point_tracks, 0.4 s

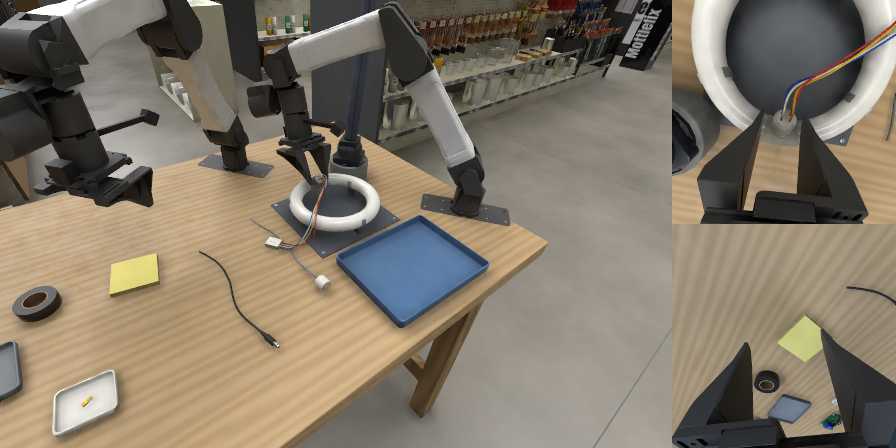R -364 -48 597, -3 77 63, 97 17 -16, 75. L -41 -106 773, 16 88 46, -80 39 -46, 40. Camera 469, 3 -77 -63
0: (100.9, 131.8, 0.521)
1: (105.1, 191.8, 0.605)
2: (152.4, 200.4, 0.590)
10: (306.8, 123.4, 0.718)
11: (306.1, 180.9, 0.759)
12: (327.9, 172.3, 0.787)

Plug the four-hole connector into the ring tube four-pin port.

0: (101.0, 131.8, 0.521)
1: (105.2, 191.8, 0.605)
2: (152.5, 200.4, 0.590)
10: (308.0, 118.1, 0.711)
11: (305.6, 176.2, 0.753)
12: (327.5, 168.2, 0.782)
